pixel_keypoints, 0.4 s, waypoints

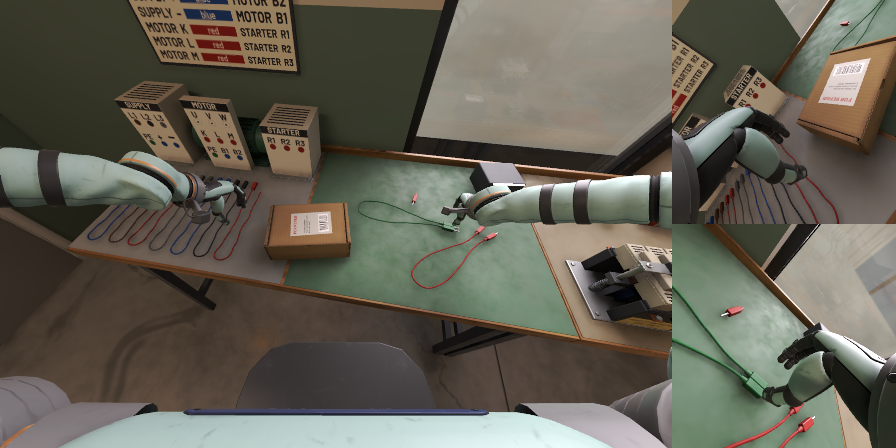R 357 -24 667, 3 53 85, 36 -80 49, 39, tips 12 13 104, 18 65 106, 3 65 105. L -245 -28 537, 0 59 81, -38 74 -55, 44, tips 13 -11 104, 18 -68 105, 3 -68 105. Base. Head 0 50. Camera 1436, 0 -60 -80

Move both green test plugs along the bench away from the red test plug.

R659447353631496399634463390t500498500i500502500m500501500 L376423500388498496407465504t500500500i500501500m500501500 B500500500
